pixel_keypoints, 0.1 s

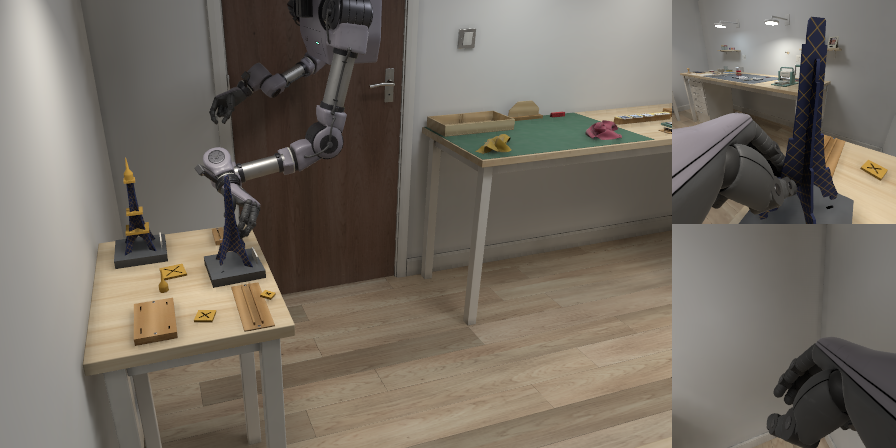R -424 -381 2073, -18 95 -24, -96 -11 27, 19, tips 15 30 124, 22 63 126, 5 64 126, -11 40 66, -27 38 59. L -249 23 1415, -12 96 -26, -91 0 41, 0, tips 15 -41 124, 21 -53 126, 5 -52 125, -12 -43 56, -28 -40 51. Base. Camera 700, -1 -91 -41

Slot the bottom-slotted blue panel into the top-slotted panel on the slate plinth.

R391299500t500500500i500500500m500501500r500500500l500501500 L408452503397519504403519504t505466481i498527485m500515491r500500500l500500500 B500500500
